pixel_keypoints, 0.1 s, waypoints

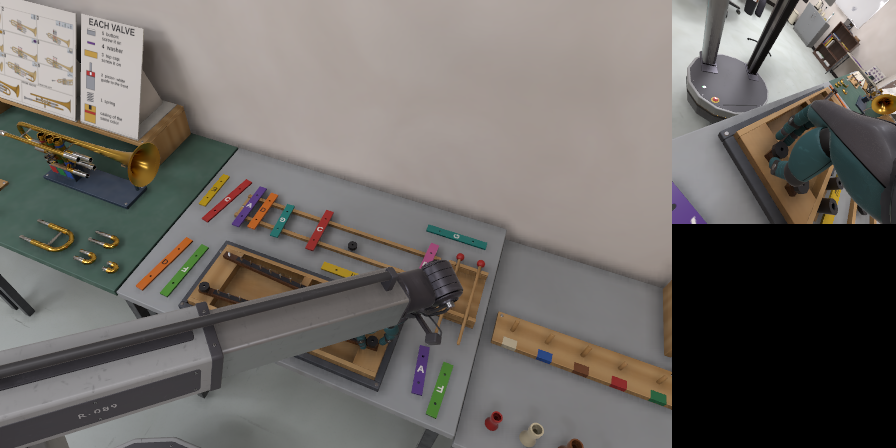R 79 250 1012, 0 64 77, -100 1 -1, 27, tips 15 26 122, 24 69 123, 6 69 123, -8 31 78, -18 32 70. Base. Camera 1000, 1 -65 -76

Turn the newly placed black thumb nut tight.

R539631500548673499524672500t500499500i500501500m500500500r500500500l500500500 B500500500
